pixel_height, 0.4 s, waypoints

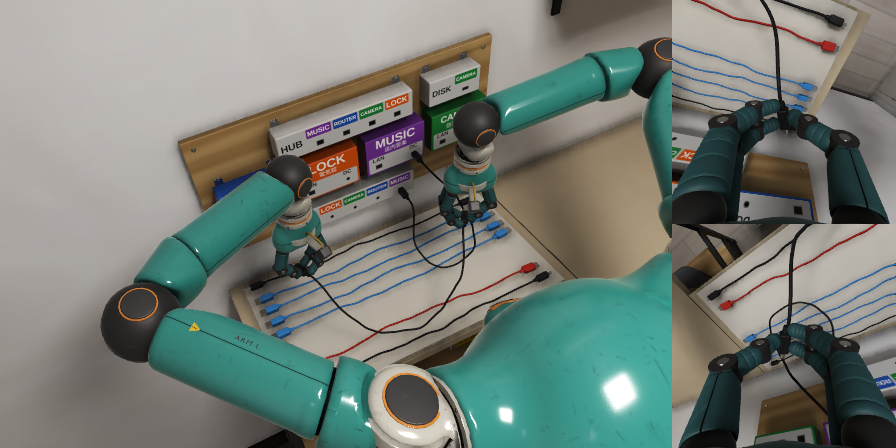R 162 783 761, 0 99 12, -100 0 1, 6, tips 0 -11 144, 12 12 146, -12 12 146. L -147 785 662, -6 99 8, -78 0 -62, 6, tips 0 12 145, 12 -12 146, -12 -11 146. Base. Camera 980, -8 71 70, 99 11 0

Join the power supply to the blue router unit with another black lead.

R424212187499465499494t500516492i500486495m500487494 L293233230499534501494t500484493i500514495m500513494 B500500500
